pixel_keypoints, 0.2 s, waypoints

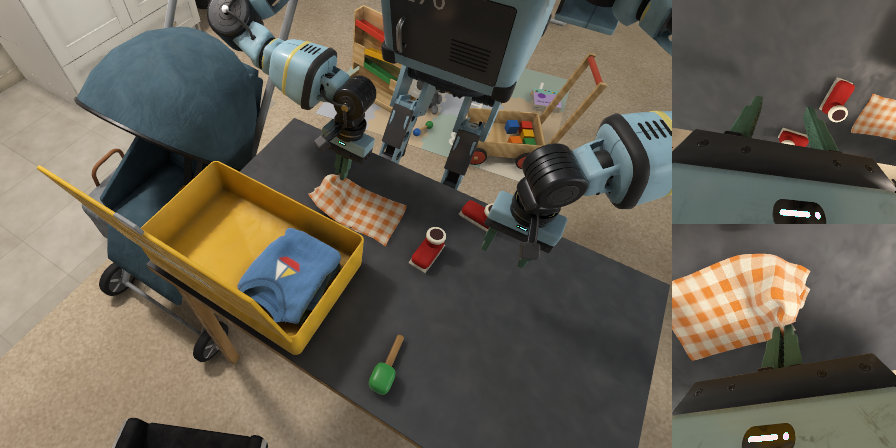R 13 -122 1009, -12 64 76, -85 -46 26, 4. L 311 51 772, 0 57 82, -85 -43 30, 58. Base. Camera 806, 0 -57 -82

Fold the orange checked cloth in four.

R519358489511422489504417487 L691482501 B500500500
